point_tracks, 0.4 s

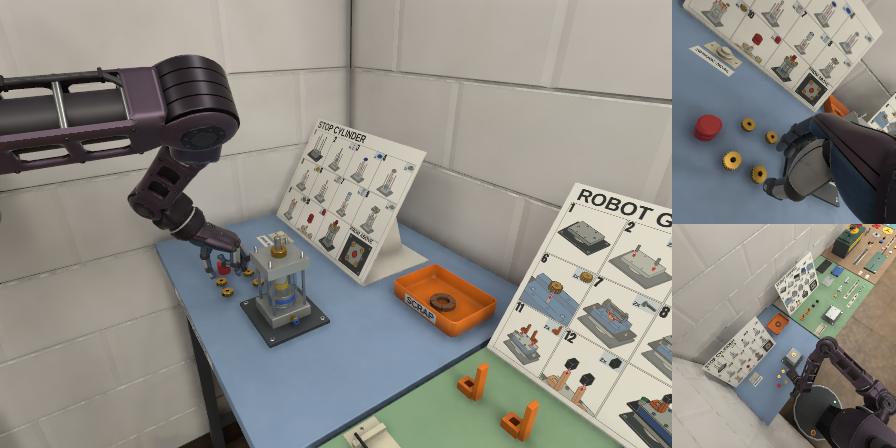R -216 92 776, 1 90 43, 93 -16 32, 34, tips 13 15 105, 20 61 105, 5 62 105, -8 33 55, -18 33 50. Base. Camera 1328, -1 -90 -44
0: (216.9, 214.3, 0.724)
1: (210.9, 272.7, 0.767)
2: (239.0, 267.2, 0.784)
3: (0.013, 0.015, 0.105)
4: (0.020, 0.061, 0.105)
5: (0.005, 0.062, 0.105)
6: (-0.008, 0.033, 0.055)
7: (-0.018, 0.033, 0.050)
base: (0.000, 0.000, 0.000)

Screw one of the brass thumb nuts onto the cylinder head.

0: (217.6, 222.2, 0.730)
1: (212.3, 279.5, 0.774)
2: (239.2, 274.1, 0.791)
3: (0.013, 0.017, 0.104)
4: (0.020, 0.062, 0.105)
7: (-0.018, 0.033, 0.051)
